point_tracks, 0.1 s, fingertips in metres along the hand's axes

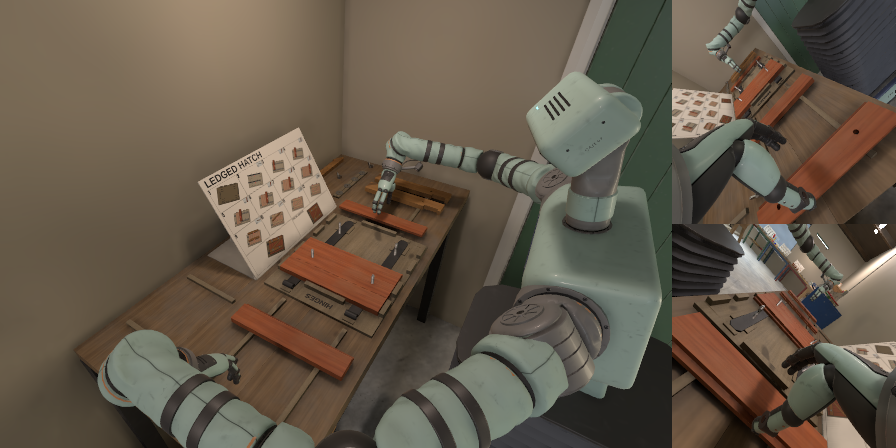R 154 -59 1162, -8 86 51, -52 41 -75, 70, tips 13 -2 104, 18 81 105, 3 80 105. L -204 295 610, -7 85 51, -49 42 -77, 70, tips 13 2 104, 17 -81 106, 3 -81 105. Base. Camera 713, 1 -80 -60
0: (387.9, 170.8, 1.101)
1: (387.8, 200.1, 1.196)
2: (376.3, 210.2, 1.128)
3 thumb: (0.013, -0.002, 0.104)
4 index: (0.018, 0.081, 0.105)
5 middle: (0.003, 0.080, 0.105)
10: (208.7, 347.8, 0.548)
11: (195.4, 417.0, 0.575)
12: (234.8, 375.3, 0.645)
13 thumb: (0.013, 0.002, 0.104)
14 index: (0.017, -0.081, 0.106)
15 middle: (0.003, -0.081, 0.105)
base: (0.000, 0.000, 0.000)

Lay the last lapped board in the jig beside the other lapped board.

0: (387.3, 175.1, 1.110)
1: (387.3, 203.8, 1.206)
2: (375.9, 214.0, 1.138)
4 index: (0.017, 0.080, 0.105)
10: (208.8, 347.7, 0.549)
11: (195.5, 416.8, 0.576)
12: (234.9, 375.2, 0.645)
